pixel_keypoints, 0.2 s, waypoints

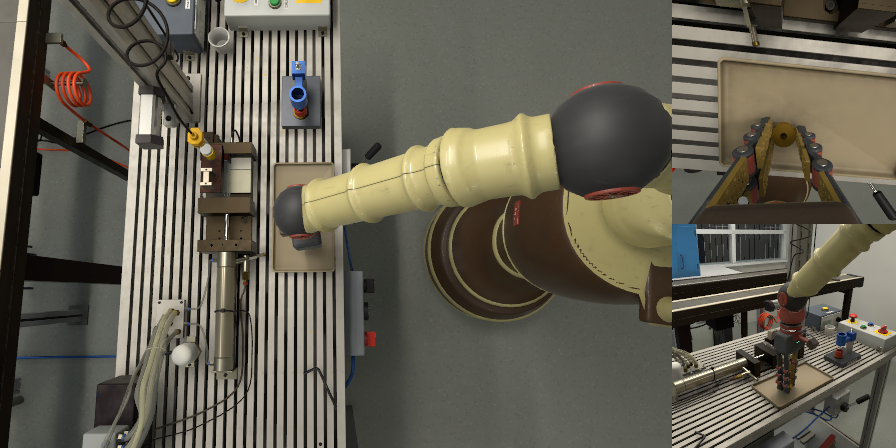R -58 22 962, 0 15 99, -15 -98 14, 27. Camera 985, 0 -15 -99

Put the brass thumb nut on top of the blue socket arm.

R467468445472491454469477450
